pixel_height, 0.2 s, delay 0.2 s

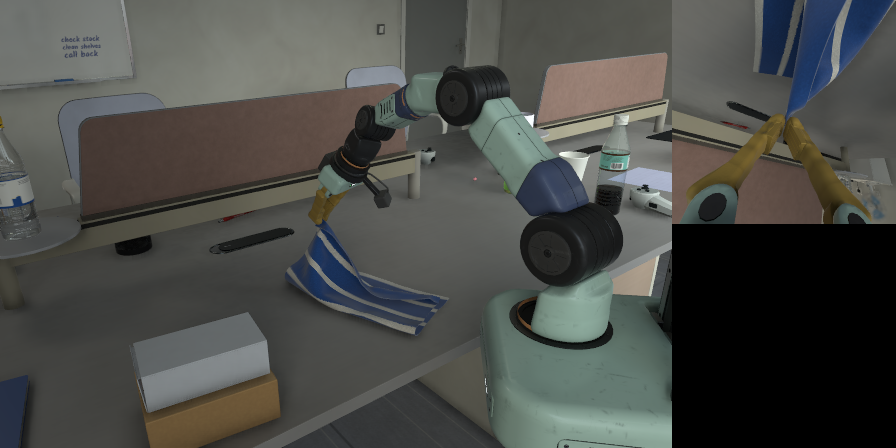R -44 329 910, -46 81 36, -61 0 -79, 1. Camera 471, -1 36 93, 100 4 0

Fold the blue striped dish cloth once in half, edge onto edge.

R319227100500500500503
